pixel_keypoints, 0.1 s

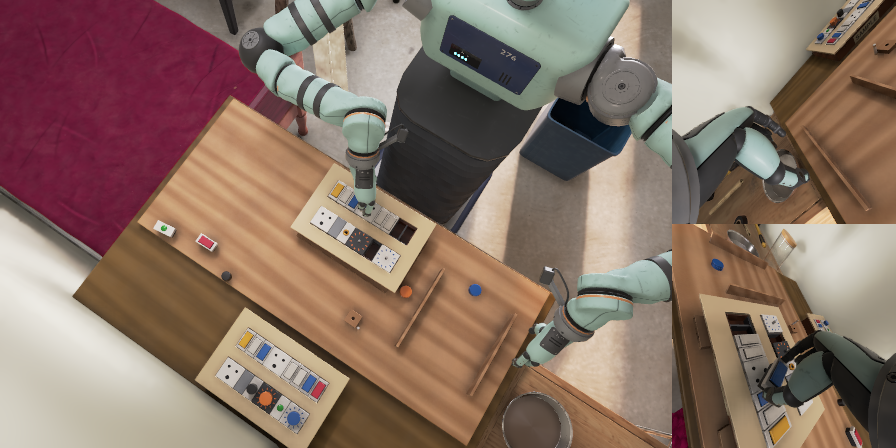R 62 -51 1035, 0 24 97, -2 97 -24, 26, tips 12 13 104, 13 66 105, 5 38 53. L 352 228 909, 0 25 97, 56 -80 21, 36, tips 13 -6 104, 13 -73 105, 5 -37 63. Base. Camera 1107, 0 -24 -97

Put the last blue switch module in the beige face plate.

R550454494545470493543489496t501513498i501488498m500500500 L714680500692663500680698501t500500500i500500500m499500500 B500500500
